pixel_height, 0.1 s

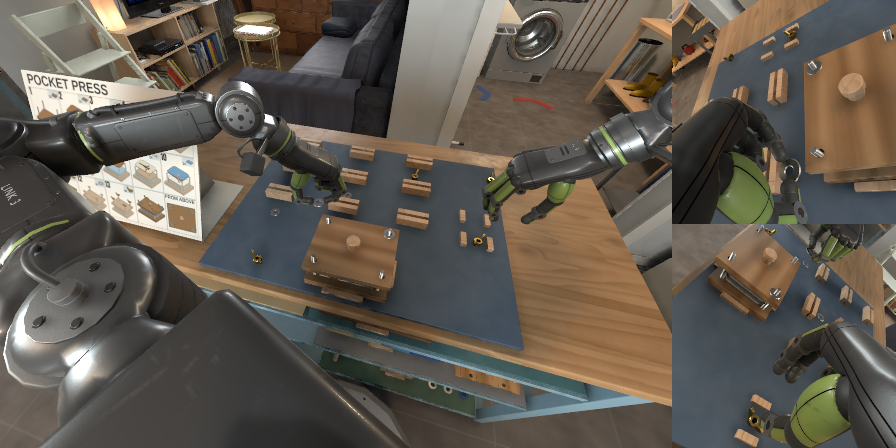R 301 336 299, 1 100 0, -96 1 26, 37, tips 16 21 124, 23 73 126, 6 72 125, -10 41 66, -22 39 59. L -28 380 371, 4 100 -1, -99 3 -12, 11, tips 17 -25 107, 19 -57 109, 6 -45 65, -10 -42 57, -22 -41 52. Base. Head 38 50. Camera 483, 0 77 64, 100 0 0

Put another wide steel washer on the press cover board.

R510213147t500500500r500500500l500500500 L327203111500517500489t500498499i501505498m500500500r500500500l500500500 B500500500
